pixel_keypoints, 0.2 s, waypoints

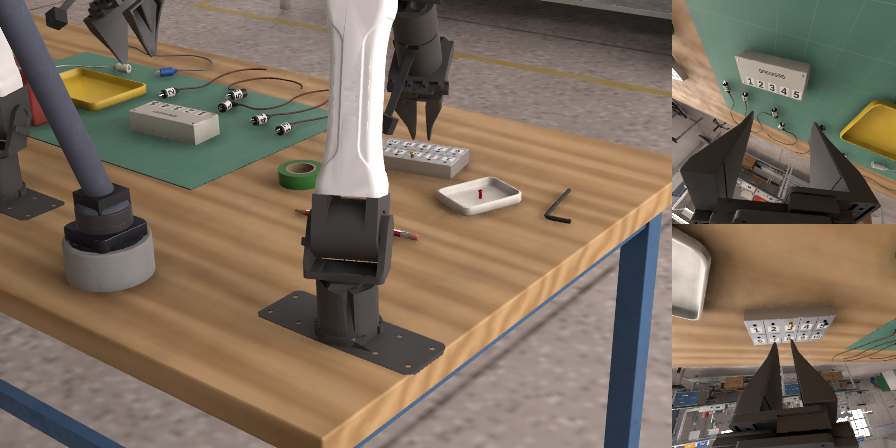R 114 -124 1498, 16 58 80, -96 -8 26, 18. L -300 -256 1674, 49 76 42, -68 3 74, 75. Camera 1398, -3 -91 -42

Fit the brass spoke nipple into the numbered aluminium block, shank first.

R572273503595365503568363503 L253145500
